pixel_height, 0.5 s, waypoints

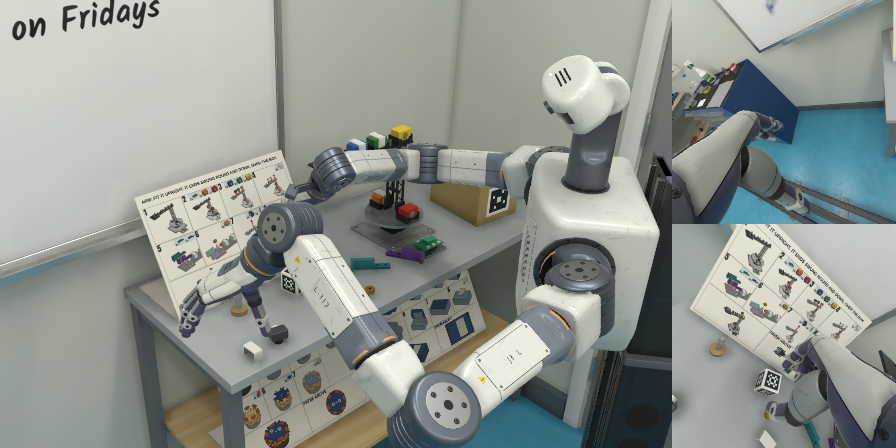R -79 845 1475, 0 100 0, -69 0 72, 34, tips 15 13 124, 15 81 126, 6 43 74, -10 40 66, -21 39 59. L -158 707 948, 0 100 0, 99 0 -16, 96, tips 15 12 123, 21 -106 124, 4 -106 125, -13 -107 122, -28 -104 102. Base. Camera 1039, 1 48 87, 100 -1 0

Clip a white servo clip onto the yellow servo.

R262310091500499500499t500500500i500501500m500500500r500500499l500500500 L228325332500500500500 B500500500
